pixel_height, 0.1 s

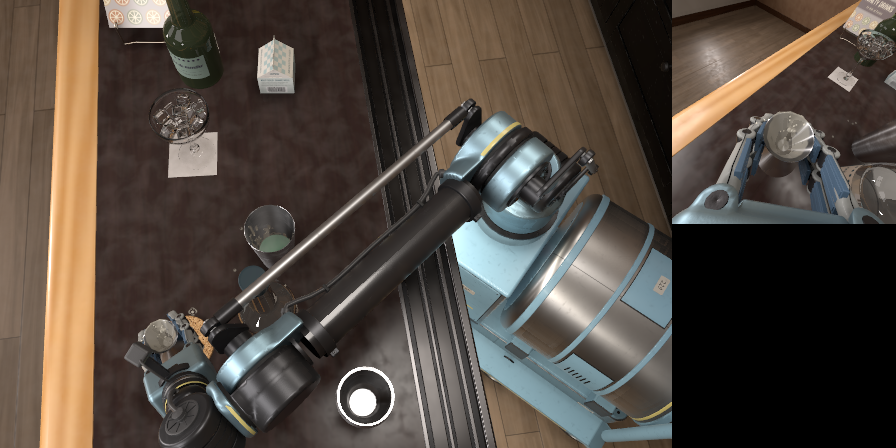R -266 918 165, -42 69 58, 81 1 58, 44. Camera 1052, 0 93 36, 100 0 0

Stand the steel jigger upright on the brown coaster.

R172335096505502503494
